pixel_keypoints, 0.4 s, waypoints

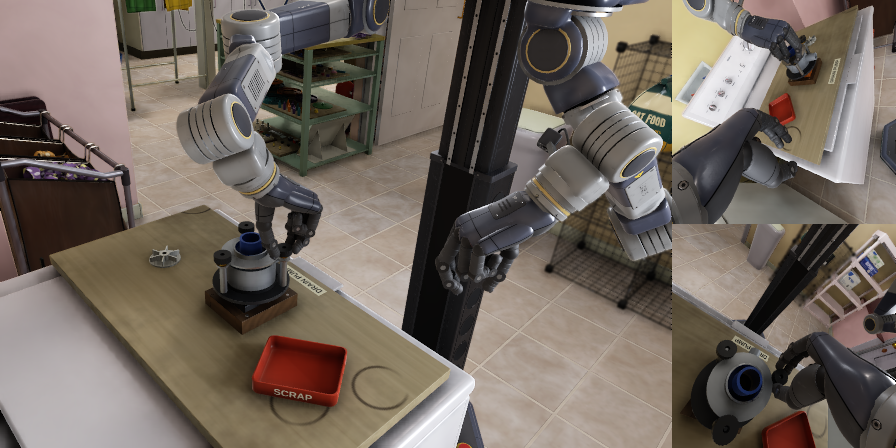R -77 33 789, -7 87 49, 74 -29 61, 18, tips 14 30 124, 23 63 125, 6 62 125, -10 43 56, -22 42 51. L 179 75 694, -7 86 50, 100 6 4, 27, tips 15 -26 124, 24 -68 125, 6 -68 125, -10 -40 66, -21 -39 59. Base. Camera 567, 7 -87 -49

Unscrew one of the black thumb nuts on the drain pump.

R449420500432532507461528495t501496500i501504500m500504500r500499501l500498500 L656462500655585500616582500t500500500i500499500m501499500r500500500l500500500 B500500500
